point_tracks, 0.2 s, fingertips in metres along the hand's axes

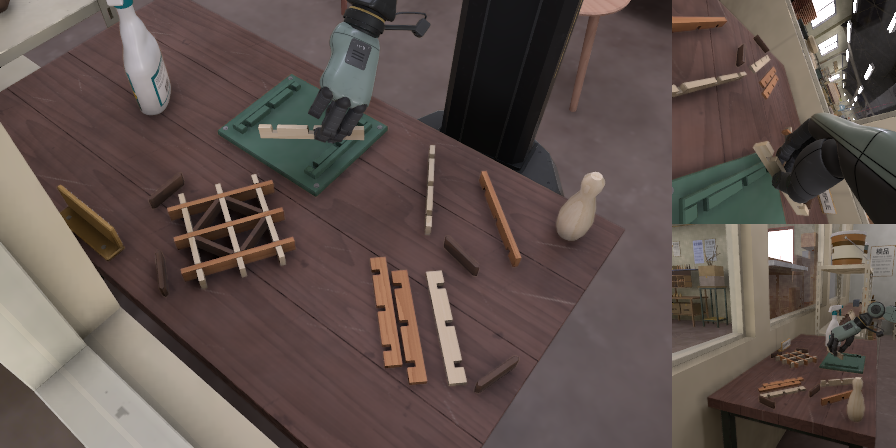R -13 -159 981, -43 56 71, -7 76 -64, 3, tips 20 43 148, 31 66 150, 8 66 150, -14 52 67. Base. Camera 777, -2 -59 -80
0: (360.4, 73.9, 0.896)
1: (327.6, 122.8, 0.988)
2: (326.6, 132.0, 0.973)
3 thumb: (0.020, 0.043, 0.148)
4 index: (0.031, 0.066, 0.150)
5 middle: (0.008, 0.066, 0.150)
6 ring: (-0.014, 0.052, 0.067)
base: (0.000, 0.000, 0.000)

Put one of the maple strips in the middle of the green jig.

0: (356.3, 72.7, 0.898)
1: (324.8, 118.5, 0.995)
2: (322.0, 126.2, 0.982)
3 thumb: (0.022, 0.068, 0.138)
4 index: (0.028, 0.053, 0.144)
5 middle: (0.007, 0.053, 0.143)
6 ring: (-0.014, 0.051, 0.067)
